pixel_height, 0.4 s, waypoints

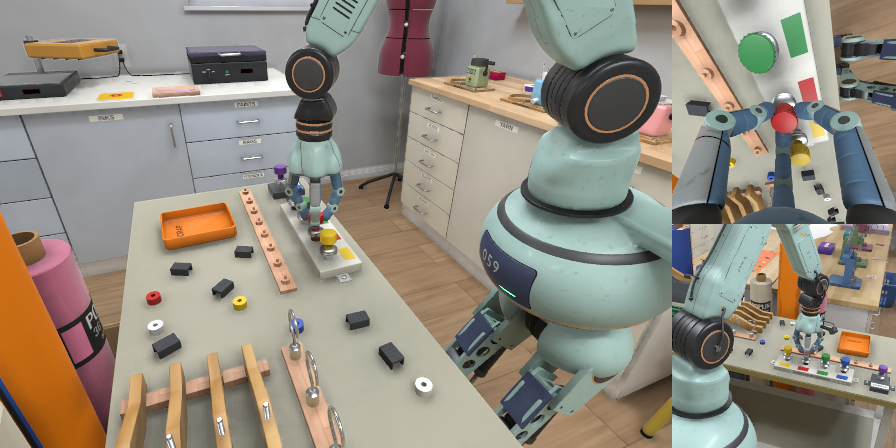R -35 343 630, 0 100 0, 89 0 -45, 23, tips 0 -19 147, 17 11 147, -17 8 146. Base. Camera 412, 0 50 87, 100 -1 0

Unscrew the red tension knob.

R315215069500489500513t500493499i505502500m495504501 B500500500
